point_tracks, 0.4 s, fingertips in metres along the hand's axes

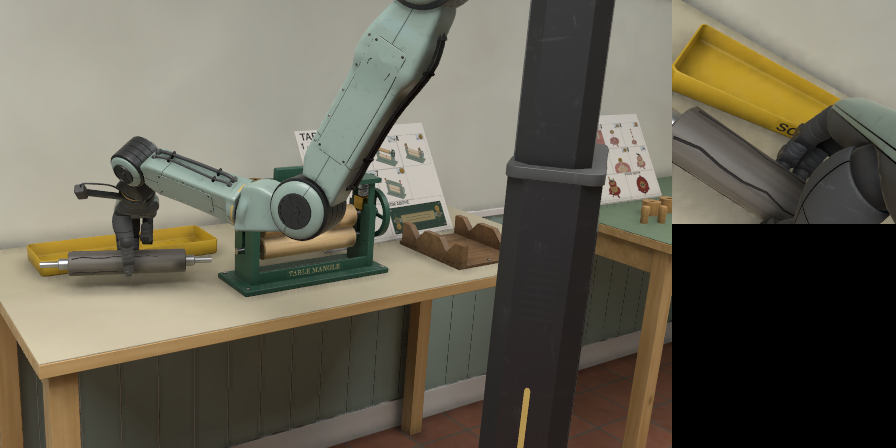R -411 76 1556, -5 96 28, -24 -28 93, 40, tips 19 27 148, 31 86 150, 8 86 149, -14 51 67. Base. Camera 558, 5 -96 -27
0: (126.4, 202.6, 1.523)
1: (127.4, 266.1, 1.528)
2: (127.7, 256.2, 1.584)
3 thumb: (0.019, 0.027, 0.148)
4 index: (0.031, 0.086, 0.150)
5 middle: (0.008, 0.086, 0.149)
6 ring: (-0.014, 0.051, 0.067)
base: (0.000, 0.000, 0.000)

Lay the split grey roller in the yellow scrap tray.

0: (125.6, 183.1, 1.588)
1: (127.0, 241.8, 1.613)
2: (123.8, 233.3, 1.651)
3 thumb: (0.023, 0.062, 0.136)
4 index: (0.029, 0.066, 0.145)
5 middle: (0.007, 0.069, 0.143)
